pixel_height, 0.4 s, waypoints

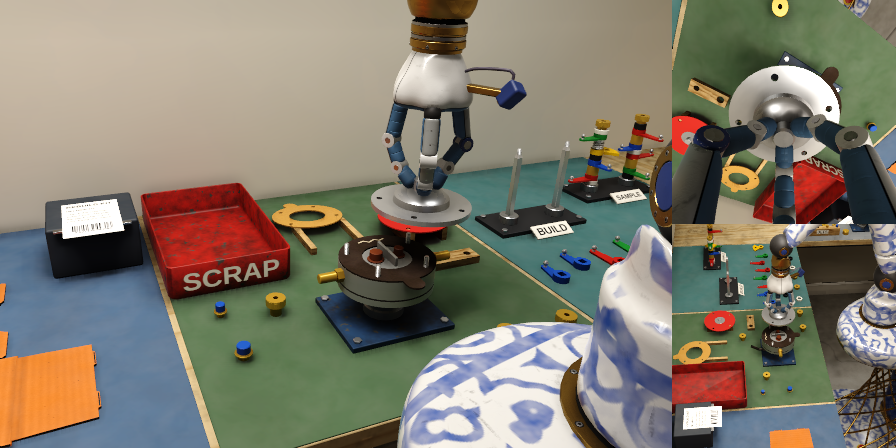R 111 246 663, -1 100 0, -92 0 -40, 16, tips 0 -16 146, 14 8 145, -14 9 146. Base. Camera 429, 1 42 91, 100 -3 0

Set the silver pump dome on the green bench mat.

R496206135500500500485t500515493i485492492m519487488 B500500500
